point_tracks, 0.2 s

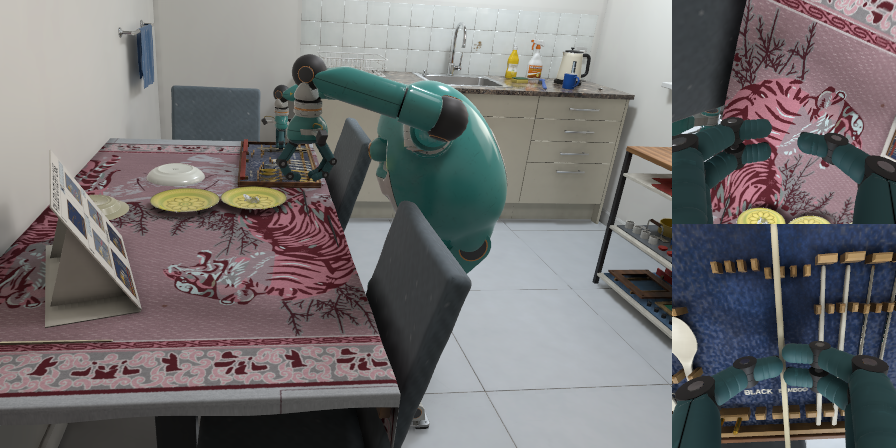R -236 -321 2446, -6 92 38, -12 -39 91, 0, tips 0 -10 129, 12 7 130, -12 7 130. L -68 -97 1270, -5 92 39, -91 11 -40, 21, tips 0 20 130, 12 -18 130, -12 -18 130. Base. Camera 690, 6 -92 -38
0: (280.4, 120.2, 2.400)
1: (279.7, 148.6, 2.437)
2: (279.6, 147.4, 2.455)
3: (0.000, -0.010, 0.129)
4: (0.012, 0.007, 0.130)
5: (-0.012, 0.007, 0.130)
10: (306.5, 126.0, 1.224)
11: (295.8, 180.1, 1.262)
12: (313.2, 178.6, 1.278)
13: (0.000, 0.020, 0.130)
14: (0.012, -0.018, 0.130)
15: (-0.012, -0.018, 0.130)
base: (0.000, 0.000, 0.000)

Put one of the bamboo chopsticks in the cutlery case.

0: (279.7, 120.7, 2.400)
1: (278.5, 149.1, 2.436)
2: (278.4, 147.9, 2.454)
3: (0.000, -0.008, 0.128)
4: (0.012, 0.005, 0.129)
5: (-0.012, 0.006, 0.129)
13: (0.000, 0.021, 0.130)
